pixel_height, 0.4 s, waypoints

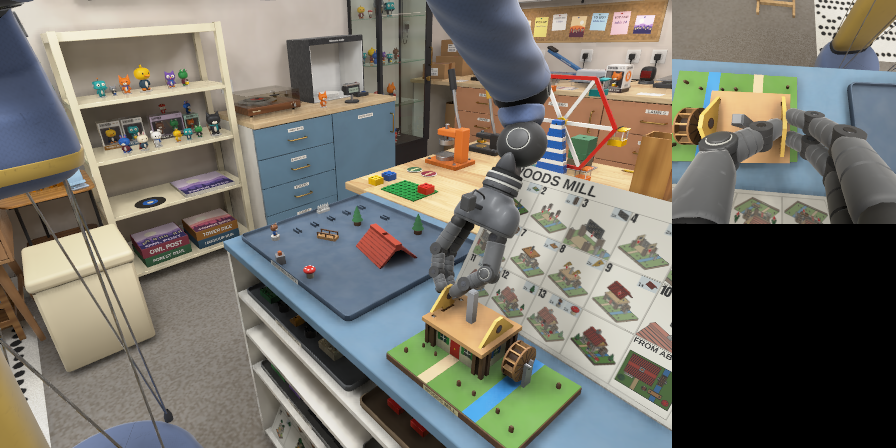R 178 426 624, -45 86 -25, -56 -5 83, 0, tips 0 -11 176, 15 10 178, -15 10 178. Camera 544, -3 43 90, 100 7 0

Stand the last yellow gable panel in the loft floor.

R452289108t500519490i500485493m500485493
